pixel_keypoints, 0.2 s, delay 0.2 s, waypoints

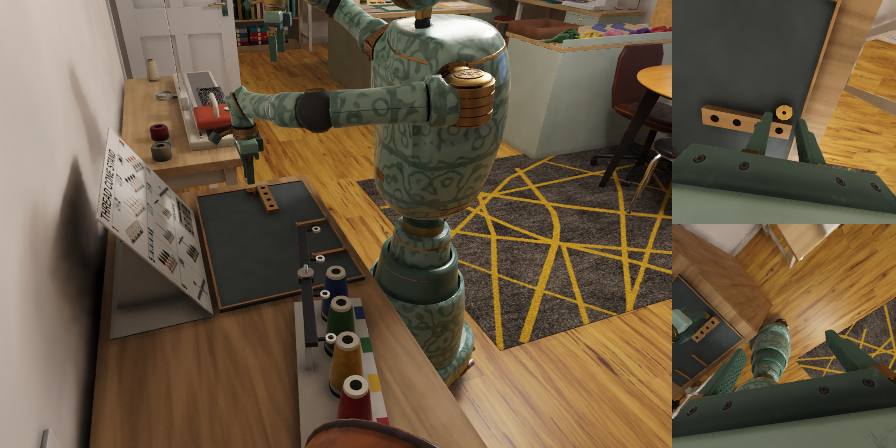R -178 -522 1417, -1 84 54, 8 -54 84, 110. L -244 -134 1311, -1 84 54, -33 -51 79, 33. Base. Camera 666, 1 -84 -54

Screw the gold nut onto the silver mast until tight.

R439180500 L410388516412440515416452516 B500500500
